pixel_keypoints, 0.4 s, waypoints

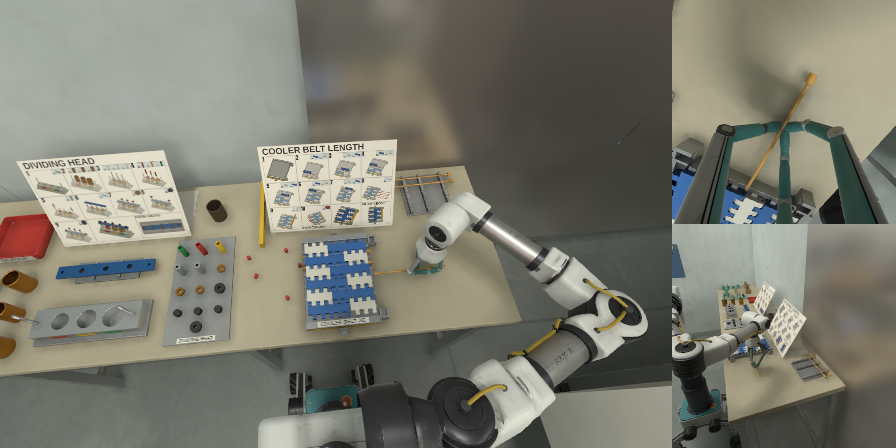R 256 145 1021, -1 49 87, 9 87 -49, 3, tips 0 -10 199, 6 4 199, -5 4 199. Base. Head -6 60. Camera 993, -1 -49 -87

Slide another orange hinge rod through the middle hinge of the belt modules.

R589544502578564499580570504t500506498i495496498m505494498 B500500500
